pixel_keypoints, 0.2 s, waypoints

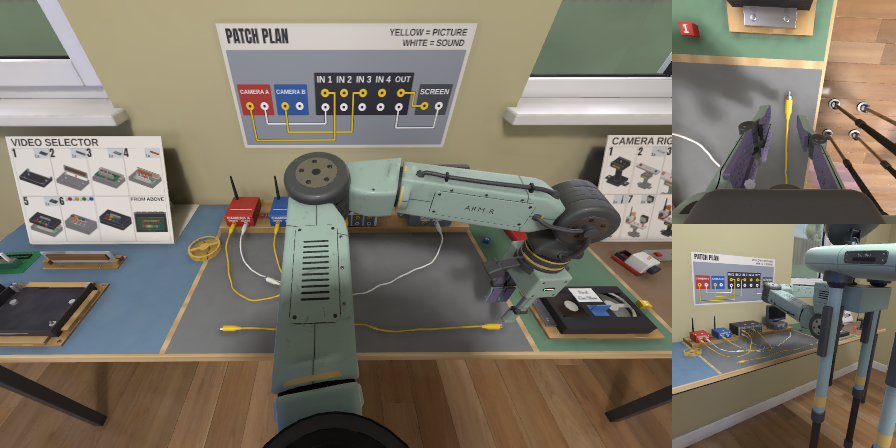R 340 164 530, 3 74 68, 5 68 -74, 33. Base. Head 0 41. Camera 552, 0 -76 -66

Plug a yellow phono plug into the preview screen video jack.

R696567500660606497673642495
